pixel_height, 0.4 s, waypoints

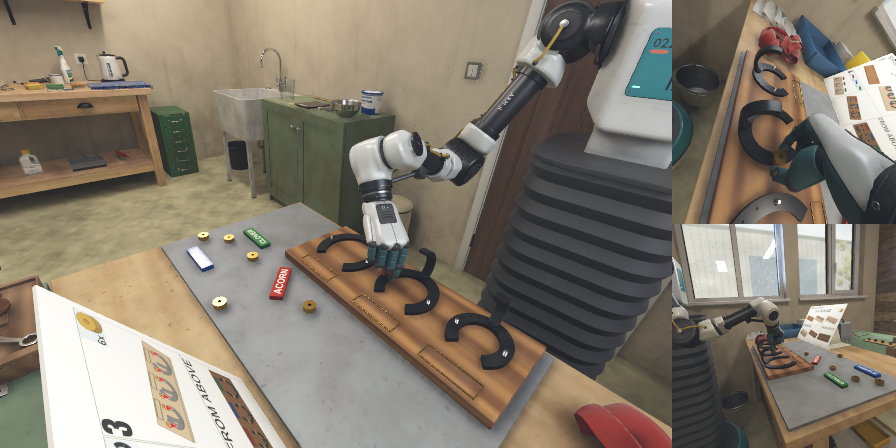R 123 393 512, 0 100 0, 28 0 -96, 15, tips 16 25 125, 16 67 126, 7 45 70, -10 41 61, -21 41 55. Base. Camera 447, 2 50 87, 100 -5 0

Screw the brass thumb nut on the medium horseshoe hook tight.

R386268054500500500487t485510500i515491500m500500499r500500499l500500500
